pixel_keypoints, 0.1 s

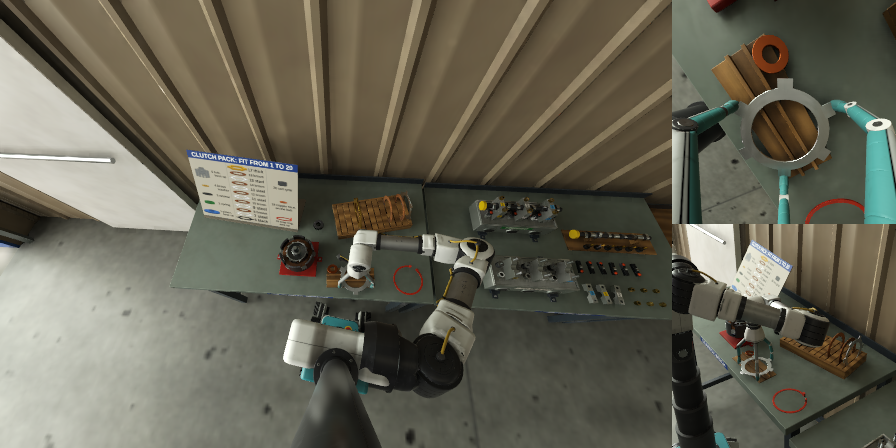R 87 242 1108, 1 43 91, 86 -46 21, 152, tips 0 -81 199, 72 42 200, -72 41 200. Base. Camera 1122, 0 -42 -91

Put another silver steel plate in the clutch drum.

R520564466503588470533561468t500523503i470483503m530482504 B500500500
